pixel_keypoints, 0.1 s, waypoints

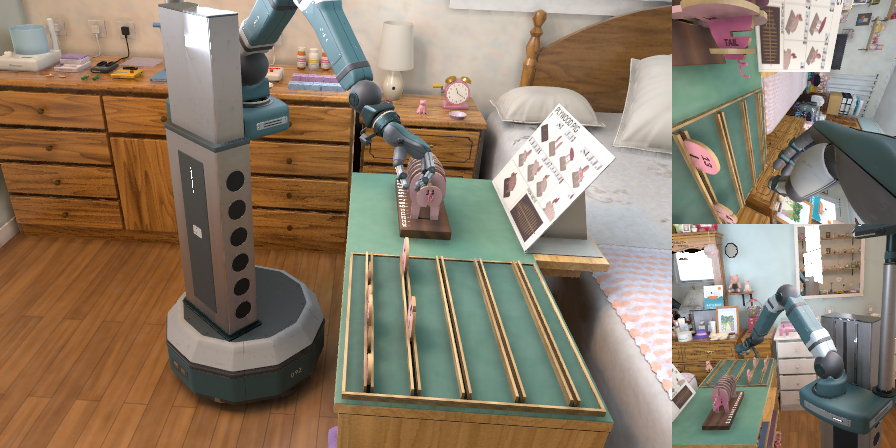R 166 -87 1181, -7 93 -37, 100 6 -2, 9, tips 15 35 125, 21 58 125, 4 59 125. Base. Camera 706, 3 -87 -49

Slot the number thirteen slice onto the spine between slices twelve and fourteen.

R576371502566441502582443502t500497500i500503500m500503500 B500500500
